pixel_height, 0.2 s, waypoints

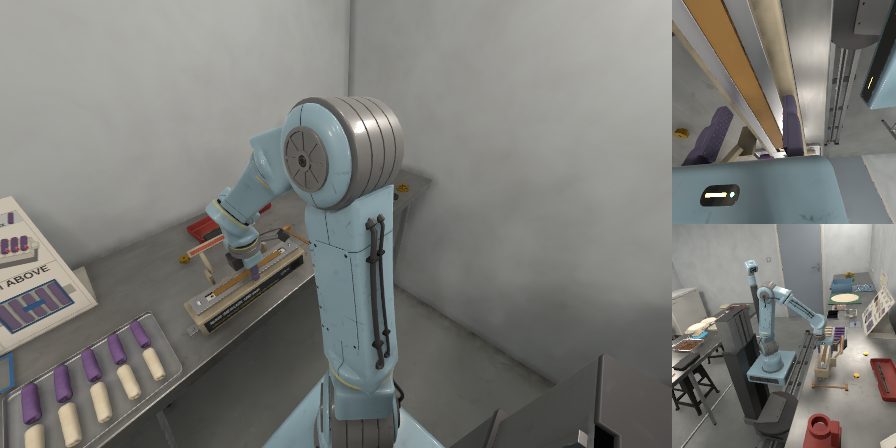R -204 477 400, 1 100 1, 74 0 -67, 62. Base. Camera 551, 0 62 78, 100 0 0

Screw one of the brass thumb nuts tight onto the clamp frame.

R251265105
